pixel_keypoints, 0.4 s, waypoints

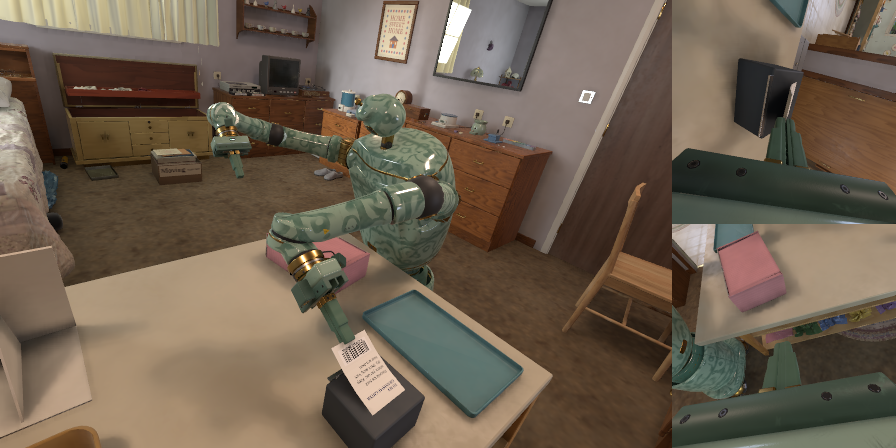R -299 -156 1091, 33 93 -19, -80 17 -57, 0. L 16 188 589, 48 82 -32, 44 -54 -72, 0. Base. Camera 550, 13 -89 -45

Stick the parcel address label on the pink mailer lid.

R393373500408423503398424498 L482523433523613425515621433 B500500500
